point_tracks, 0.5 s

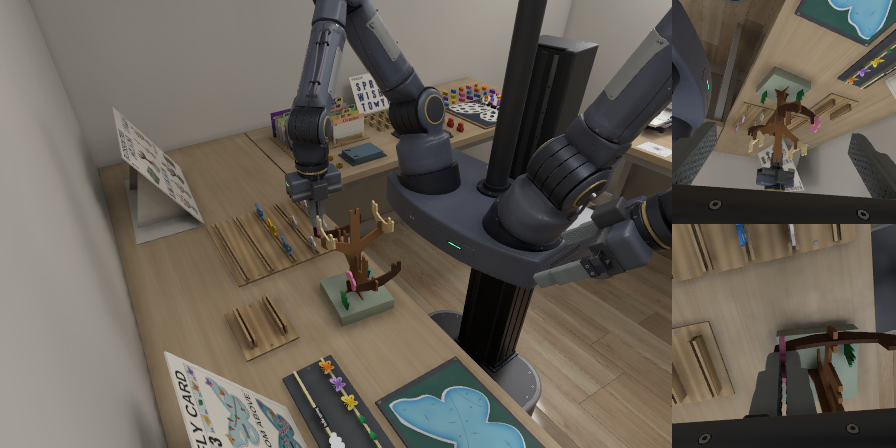R -43 -9 970, 4 81 58, 92 -26 29, 4. L 326 47 630, -49 36 79, -64 47 -61, 110. Base. Camera 731, -4 -81 -58
0: (311.7, 171.7, 0.900)
1: (310.7, 220.2, 0.966)
2: (320.5, 217.5, 0.973)
10: (646.1, 226.7, 0.535)
11: (543.1, 279.9, 0.591)
12: (572.0, 233.9, 0.670)
base: (0.000, 0.000, 0.000)

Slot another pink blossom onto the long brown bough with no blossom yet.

0: (312.1, 174.1, 0.903)
1: (311.7, 222.0, 0.970)
2: (320.0, 219.7, 0.976)
10: (646.3, 226.7, 0.535)
11: (543.3, 280.0, 0.591)
12: (572.2, 234.0, 0.670)
